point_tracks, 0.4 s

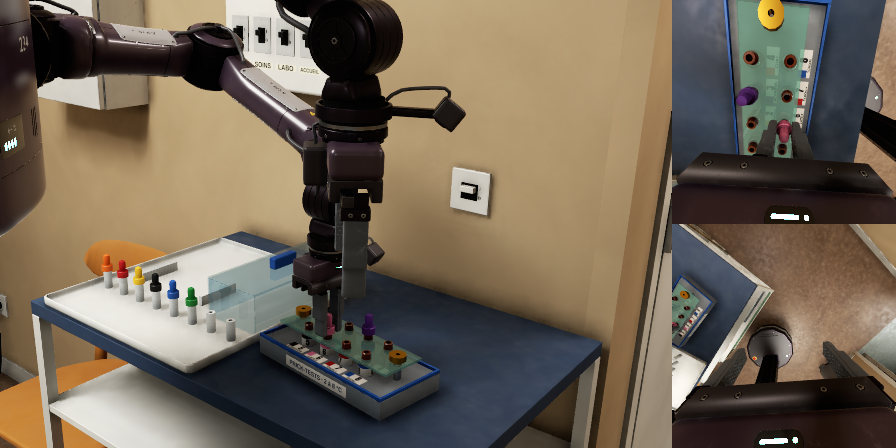R 12 34 747, -2 95 31, 5 31 -95, 110. L -12 161 1233, -2 95 31, -74 20 -65, 20. Base. Camera 620, 2 -95 -31
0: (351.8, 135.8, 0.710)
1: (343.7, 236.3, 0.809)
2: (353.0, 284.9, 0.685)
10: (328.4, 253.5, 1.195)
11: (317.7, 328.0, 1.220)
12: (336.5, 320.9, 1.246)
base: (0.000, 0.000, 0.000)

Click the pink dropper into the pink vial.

0: (350.5, 134.5, 0.709)
1: (342.9, 235.3, 0.809)
2: (352.0, 283.7, 0.685)
10: (327.9, 250.9, 1.195)
11: (322.0, 323.7, 1.225)
12: (331.5, 320.2, 1.238)
